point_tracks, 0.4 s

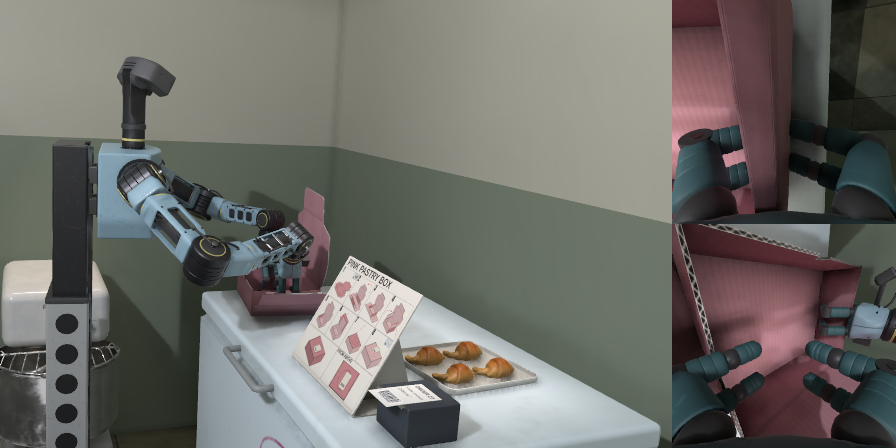R -149 166 2094, -22 59 78, -16 -81 57, 38, tips 18 -27 112, 19 27 111, -19 27 111, -19 -28 112. L -209 207 2284, -4 100 7, -28 -8 96, 4, tips 19 10 106, 19 -10 106, -19 -10 106, -19 10 105. Base. Camera 612, 6 -98 -17
0: (289.6, 258.2, 2.001)
1: (283.7, 290.3, 2.078)
2: (281.2, 273.0, 2.111)
3: (0.018, -0.027, 0.112)
4: (0.019, 0.027, 0.111)
5: (-0.019, 0.027, 0.111)
6: (-0.019, -0.028, 0.112)
10: (268.6, 251.3, 2.275)
11: (266.7, 289.3, 2.295)
12: (268.2, 290.5, 2.272)
13: (0.019, 0.010, 0.106)
14: (0.019, -0.010, 0.106)
15: (-0.019, -0.010, 0.106)
16: (-0.019, 0.010, 0.105)
base: (0.000, 0.000, 0.000)

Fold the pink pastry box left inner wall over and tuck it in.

0: (289.9, 259.0, 2.001)
1: (283.9, 290.8, 2.078)
2: (281.5, 273.6, 2.110)
3: (0.019, -0.027, 0.111)
5: (-0.019, 0.026, 0.110)
6: (-0.019, -0.032, 0.111)
10: (266.5, 250.1, 2.303)
11: (266.8, 288.9, 2.289)
12: (267.9, 288.2, 2.270)
13: (0.019, 0.005, 0.102)
14: (0.019, 0.002, 0.096)
15: (-0.019, 0.001, 0.097)
16: (-0.019, -0.001, 0.097)
